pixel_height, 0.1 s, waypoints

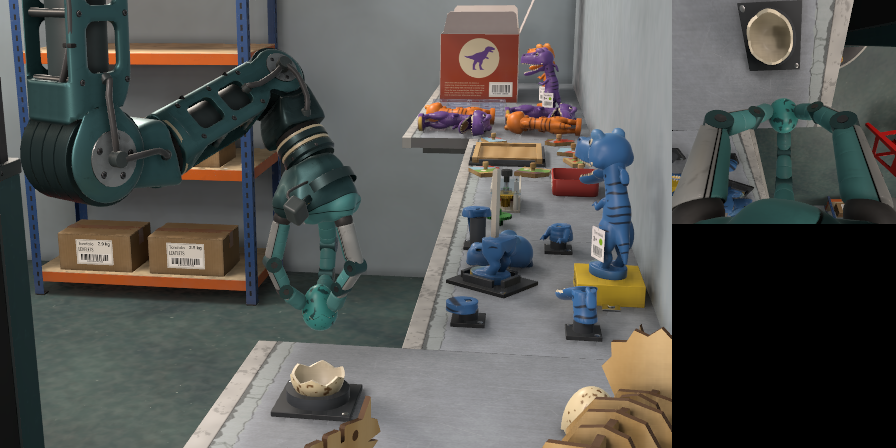R -23 363 1083, 1 100 1, -74 0 67, 30, tips 0 -24 152, 20 11 152, -21 12 152. Base. Camera 457, 0 25 97, 100 1 0

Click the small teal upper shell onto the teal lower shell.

R317305104500529500485t500516493i479488488m519489490 B500500500
